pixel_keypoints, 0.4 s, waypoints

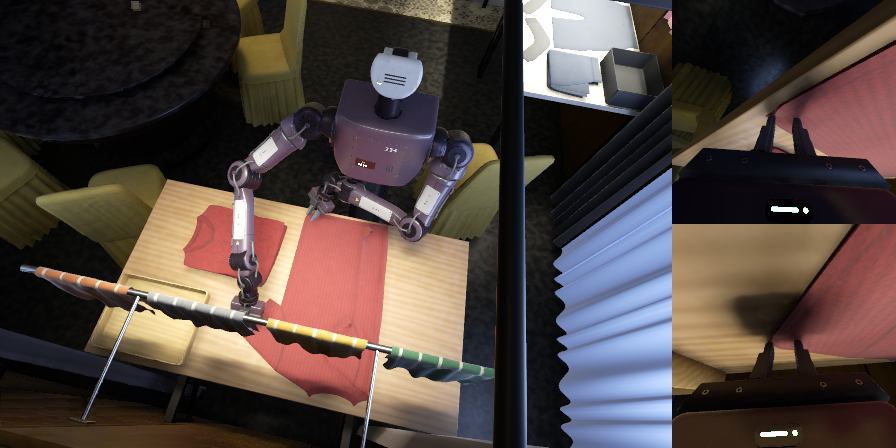R -325 378 1416, -16 89 42, 98 20 -6, 28. L -103 -35 1635, -46 62 63, 54 76 -36, 24. Base. Camera 2265, 4 -45 -89

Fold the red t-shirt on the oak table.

R413615500406653500416656501 L487459500477492502473484499 B500500500
